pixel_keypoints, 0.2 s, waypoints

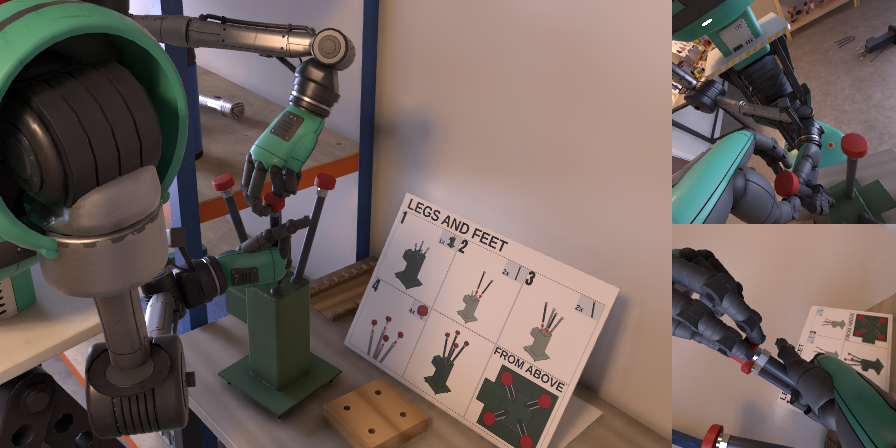R -77 -6 1208, 35 -63 69, 94 25 -25, 0, tips 64 97 78, 22 44 57, 5 45 53, -12 44 53, -28 41 60. L -89 -38 1117, -4 76 65, 63 -48 61, 33, tips 14 -23 124, 24 -72 125, 6 -71 125, -10 -40 57, -22 -39 53. Base. Camera 897, 1 -88 -48

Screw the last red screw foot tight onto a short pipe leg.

R414571499442492501454496501t501498502i500502499m500502499r500502498l500500499 L436352500449444501423472498t500500500i500500500m500500500r500500503l501500501 B500500500
